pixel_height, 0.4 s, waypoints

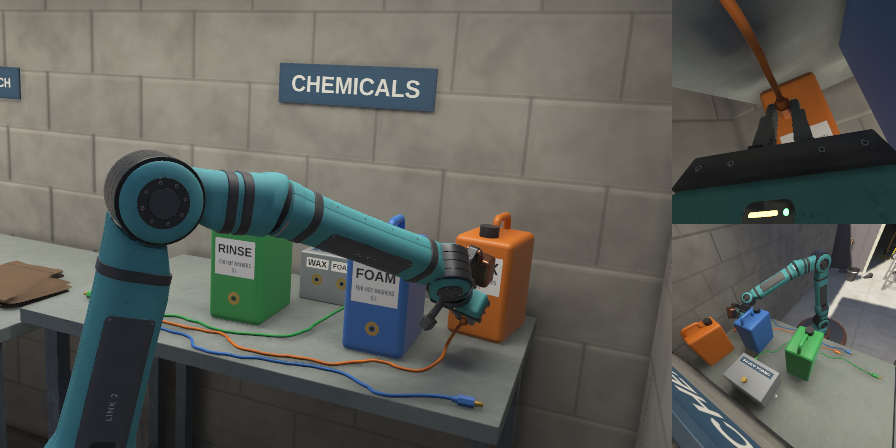R 302 438 1260, 36 63 69, -81 -17 57, 19. Camera 520, 1 20 98, 100 -6 0

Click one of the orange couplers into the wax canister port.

R465318066502498499481
